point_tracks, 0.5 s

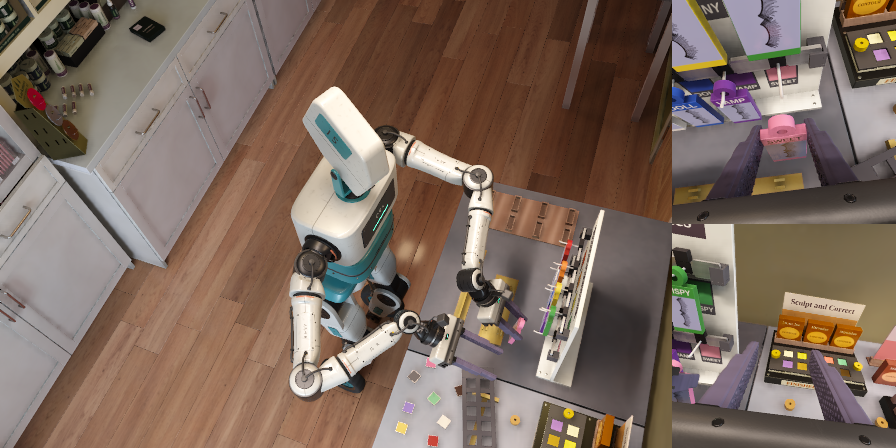R 417 368 1639, 90 44 6, -36 81 -47, 63. L 538 303 1822, 66 57 48, -37 81 -46, 51. Base. Camera 1897, -13 -54 -83
0: (452.8, 343.2, 1.631)
1: (496.8, 348.4, 1.658)
2: (489.3, 377.0, 1.619)
10: (496.5, 305.3, 1.764)
11: (515.7, 337.0, 1.806)
12: (521.3, 315.7, 1.838)
base: (0.000, 0.000, 0.000)

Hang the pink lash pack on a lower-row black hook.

0: (452.9, 343.2, 1.631)
1: (496.8, 348.4, 1.658)
2: (489.3, 377.0, 1.619)
10: (503.6, 309.8, 1.759)
11: (522.9, 341.2, 1.800)
12: (528.2, 320.7, 1.832)
